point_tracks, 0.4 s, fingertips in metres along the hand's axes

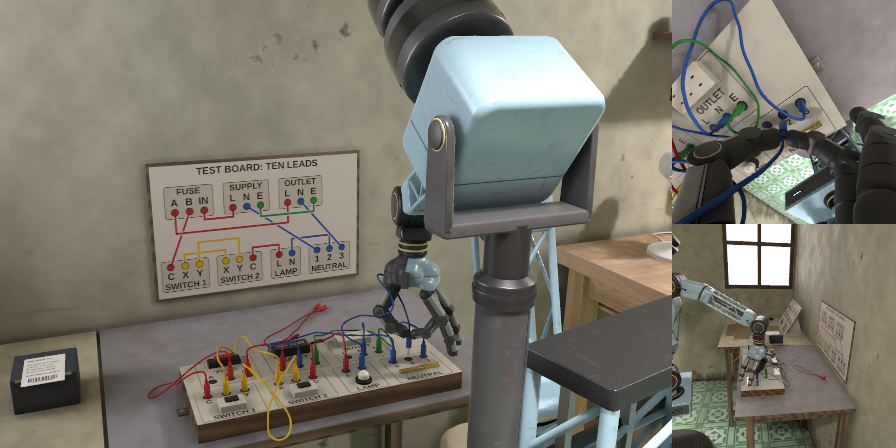R 154 234 1385, -1 98 20, 94 8 -32, 4, tips 0 -16 158, 30 94 176, 0 12 161, -30 95 176. Camera 1519, 0 -96 -27
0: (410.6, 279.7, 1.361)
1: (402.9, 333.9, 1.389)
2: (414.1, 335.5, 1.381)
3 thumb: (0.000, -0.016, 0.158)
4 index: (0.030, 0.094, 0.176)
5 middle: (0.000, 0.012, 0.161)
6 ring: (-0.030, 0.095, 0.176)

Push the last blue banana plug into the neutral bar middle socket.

0: (409.6, 284.0, 1.359)
1: (403.5, 337.7, 1.390)
2: (412.8, 338.9, 1.384)
3 thumb: (0.000, 0.000, 0.148)
4 index: (0.030, 0.095, 0.176)
5 middle: (0.000, -0.013, 0.145)
